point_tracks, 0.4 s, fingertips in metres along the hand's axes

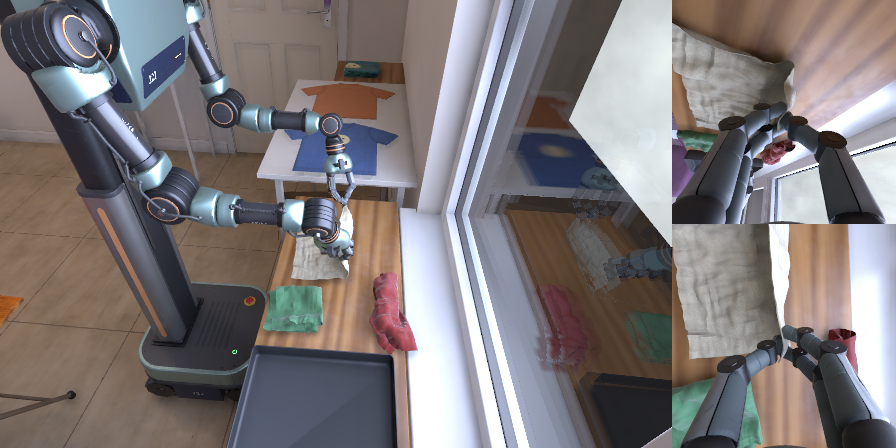R 14 81 1038, 22 40 89, 98 -9 -20, 0, tips 0 -5 145, 12 5 148, -12 0 147. L 25 -79 1216, 17 94 30, 93 -25 25, 0, tips 0 2 145, 12 -5 147, -12 -2 147. Base. Camera 846, 1 -75 -66
0: (329.8, 236.4, 0.932)
1: (336.6, 253.0, 1.040)
2: (343.7, 252.4, 1.036)
3 thumb: (0.000, -0.005, 0.145)
4 index: (0.012, 0.005, 0.148)
5 middle: (-0.012, 0.000, 0.147)
10: (336.6, 161.2, 1.181)
11: (345.8, 197.6, 1.219)
12: (339.9, 199.1, 1.214)
13 thumb: (0.000, 0.002, 0.145)
14 index: (0.012, -0.005, 0.147)
15 middle: (-0.012, -0.002, 0.147)
base: (0.000, 0.000, 0.000)

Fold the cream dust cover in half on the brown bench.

0: (313.5, 239.2, 0.935)
1: (323.8, 255.0, 1.044)
2: (330.9, 254.2, 1.039)
3 thumb: (0.000, 0.021, 0.128)
4 index: (0.012, -0.021, 0.134)
5 middle: (-0.012, -0.020, 0.135)
10: (322.3, 163.4, 1.184)
11: (333.5, 199.2, 1.223)
12: (327.8, 200.9, 1.218)
13 thumb: (0.000, -0.024, 0.128)
14 index: (0.012, 0.016, 0.136)
15 middle: (-0.012, 0.018, 0.135)
